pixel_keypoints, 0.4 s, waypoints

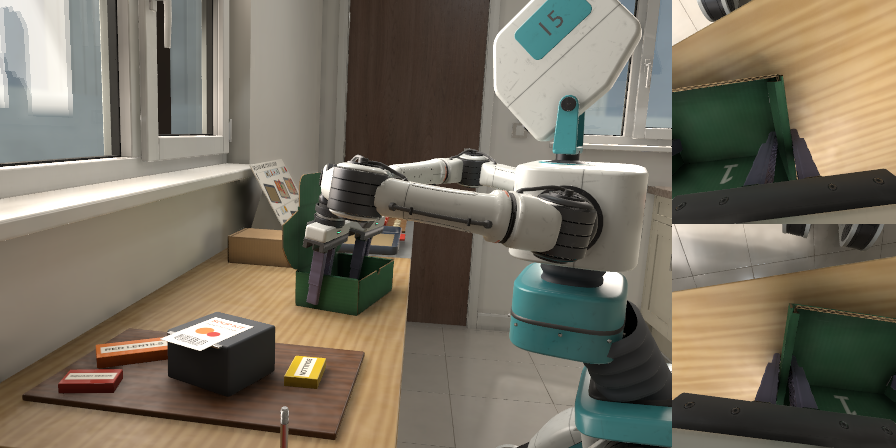R 49 138 1437, -19 96 22, -41 13 -90, 14. L -42 156 1246, -17 96 24, -40 15 -90, 24. Base. Camera 1163, 3 -99 -16

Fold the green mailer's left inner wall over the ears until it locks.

R528521501522586503516591499 L488530498474612501481607492 B500500500
